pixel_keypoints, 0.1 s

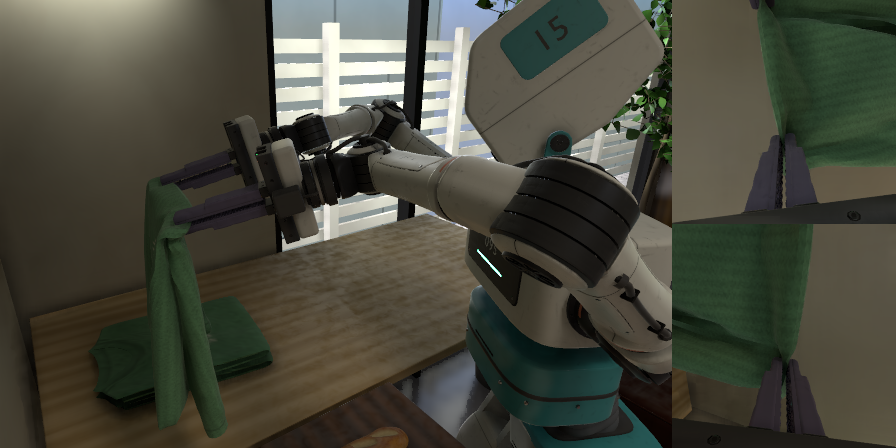R -278 -67 777, -90 36 -22, -23 -86 -45, 6. L -199 -3 618, -96 29 -2, 24 86 45, 5. Base. Camera 658, 0 -93 -36

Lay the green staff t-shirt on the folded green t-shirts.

R386408523320446521316430525 L415462525333501527328482531 B500500500
